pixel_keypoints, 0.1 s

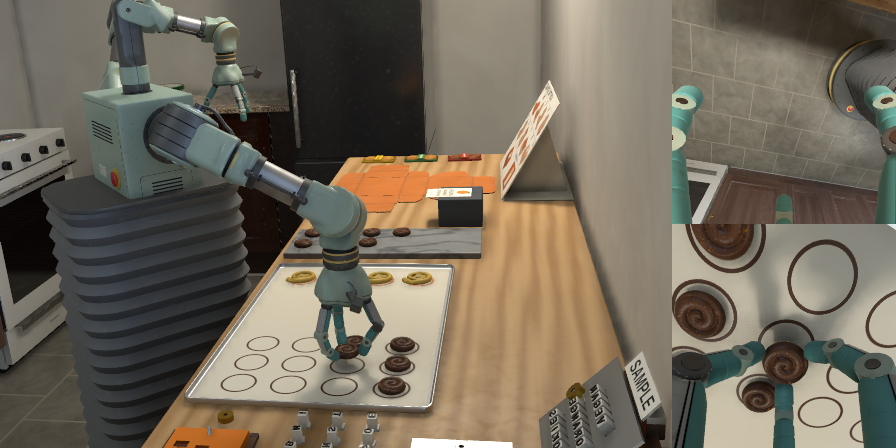R 18 207 1359, 6 95 31, -96 -3 28, 40, tips 0 -27 146, 24 14 146, -25 14 147. L -314 -331 2419, 7 95 30, 53 22 -82, 142, tips 0 82 147, 71 -41 147, -71 -41 147. Base. Camera 651, -7 -95 -31

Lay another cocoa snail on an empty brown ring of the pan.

R505587498522687499497684496t500502499i497499499m503497498 L391275500 B500500500
